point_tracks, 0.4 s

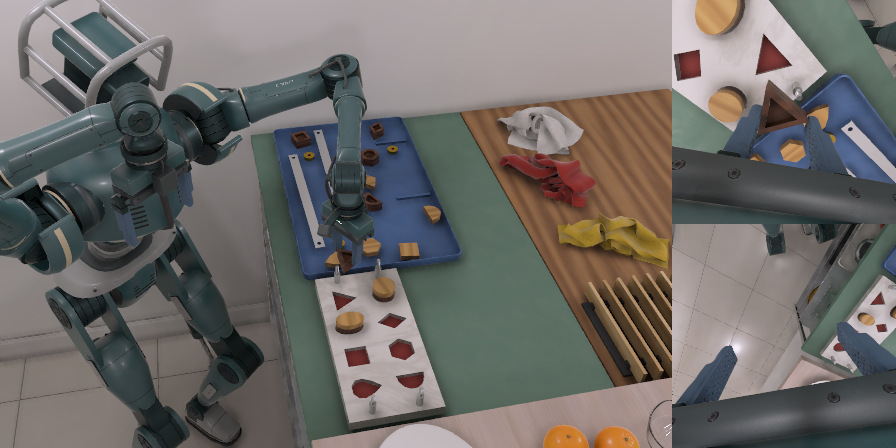R -286 -10 1181, 0 73 68, 61 -54 58, 110. L 24 60 1573, 0 72 69, -69 -50 52, 47. Base. Camera 1239, 0 -73 -68
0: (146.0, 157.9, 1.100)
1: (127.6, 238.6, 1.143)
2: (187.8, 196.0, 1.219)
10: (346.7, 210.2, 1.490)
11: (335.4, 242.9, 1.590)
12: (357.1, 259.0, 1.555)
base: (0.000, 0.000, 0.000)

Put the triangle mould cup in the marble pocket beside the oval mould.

0: (146.1, 157.8, 1.100)
1: (127.8, 238.4, 1.144)
2: (187.9, 195.8, 1.220)
10: (339.0, 243.1, 1.495)
11: (329.9, 275.2, 1.593)
12: (347.5, 289.9, 1.561)
